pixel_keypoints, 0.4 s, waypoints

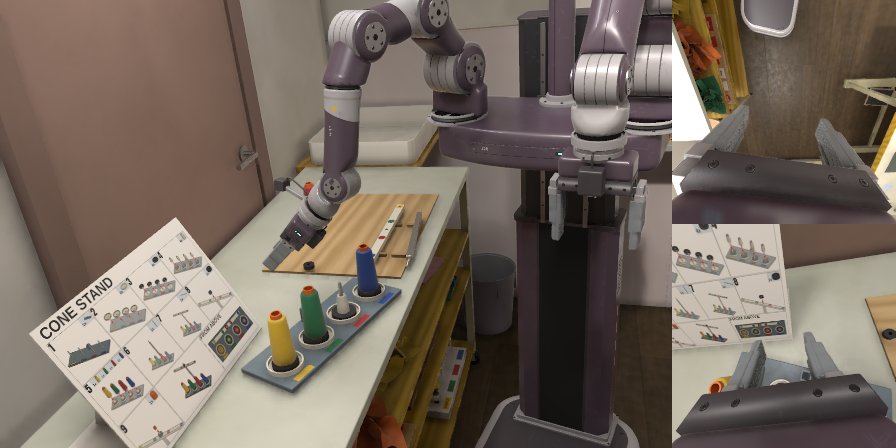R -124 65 1334, -59 63 50, 25 -44 86, 54. L 373 14 924, 14 90 42, 84 12 -53, 94. Base. Camera 795, -13 -90 -42

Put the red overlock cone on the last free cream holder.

R470455599437515608453495599 L759395500799521500716506500 B500500500
